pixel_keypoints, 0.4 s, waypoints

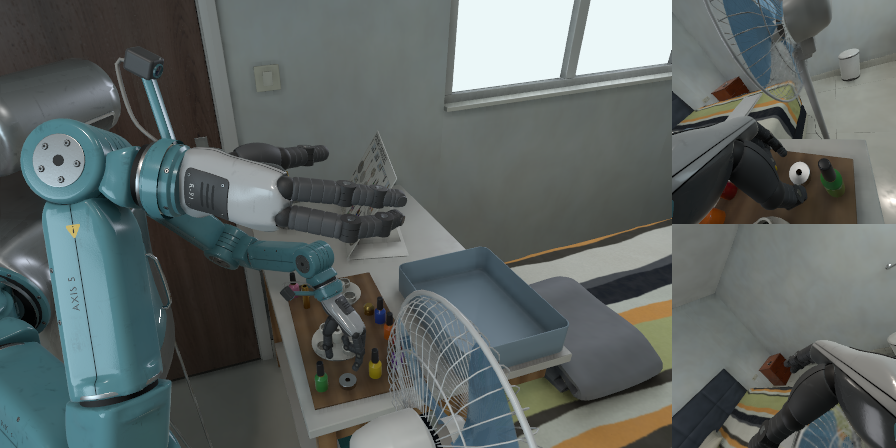R 12 -41 398, 85 -14 51, 51 46 -73, 96, tips 15 -12 123, 21 106 124, 4 106 125. L 14 287 978, -9 95 31, -84 -24 49, 32, tips 15 -15 124, 15 -79 126, 7 -44 74. Base. Camera 805, -5 -86 -50

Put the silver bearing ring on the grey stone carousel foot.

R377449500 L517650509503717507520728511t500498500i500501500m500500500 B500500500
